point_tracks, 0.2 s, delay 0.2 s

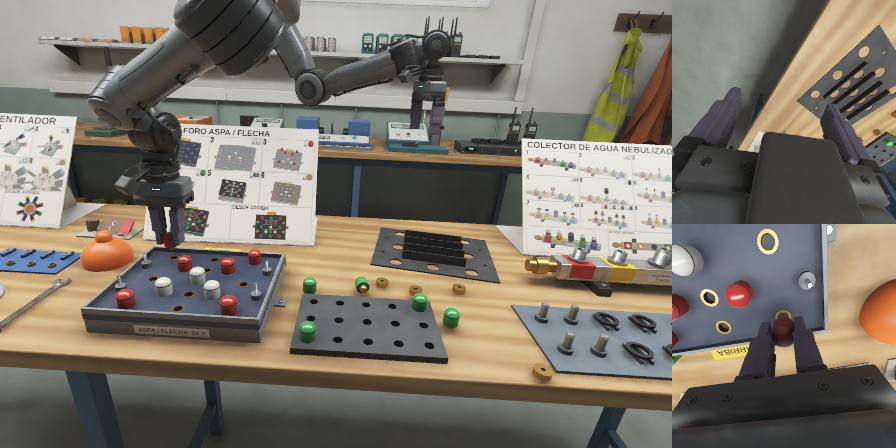R -332 26 731, -4 92 38, -100 -5 2, 24. L 249 -273 1030, -4 92 38, 30 37 -88, 94. Base. Camera 399, 4 -92 -38
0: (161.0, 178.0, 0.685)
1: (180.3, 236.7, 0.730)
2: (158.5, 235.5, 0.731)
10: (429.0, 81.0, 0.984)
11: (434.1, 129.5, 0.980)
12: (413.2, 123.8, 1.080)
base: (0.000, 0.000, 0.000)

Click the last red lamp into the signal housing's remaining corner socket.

0: (162.8, 184.2, 0.690)
1: (176.1, 241.8, 0.736)
2: (165.7, 241.2, 0.736)
